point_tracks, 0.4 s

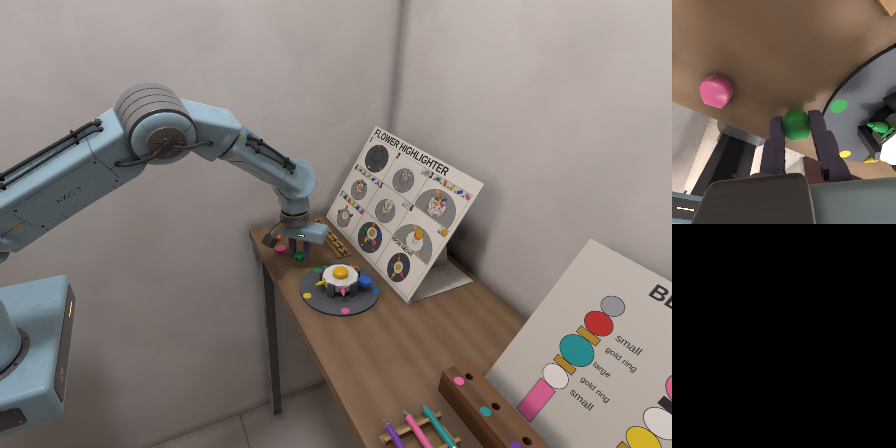R -98 71 974, -3 86 51, 95 18 -26, 23. Base. Camera 596, 3 -86 -51
0: (293.5, 208.8, 0.913)
1: (286.5, 250.3, 0.979)
2: (302.8, 254.0, 0.968)
base: (0.000, 0.000, 0.000)

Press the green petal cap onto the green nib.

0: (306.8, 214.5, 0.892)
1: (299.6, 260.1, 0.946)
2: (314.2, 256.5, 0.960)
